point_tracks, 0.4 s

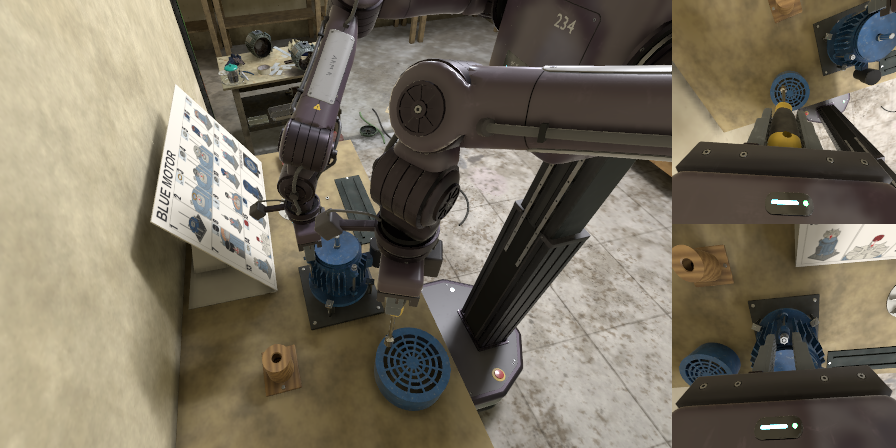R -61 59 780, 3 66 75, -23 -72 65, 22. L 82 98 490, 4 65 76, 19 -75 64, 32. Base. Camera 821, -3 -66 -75
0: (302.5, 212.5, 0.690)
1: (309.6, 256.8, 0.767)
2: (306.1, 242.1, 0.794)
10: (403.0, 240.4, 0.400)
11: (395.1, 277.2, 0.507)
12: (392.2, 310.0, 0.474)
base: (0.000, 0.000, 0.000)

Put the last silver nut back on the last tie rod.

0: (301.9, 207.4, 0.683)
1: (309.0, 252.6, 0.760)
2: (305.7, 238.0, 0.787)
10: (403.3, 240.2, 0.399)
11: (394.4, 286.8, 0.496)
12: (393.3, 299.3, 0.484)
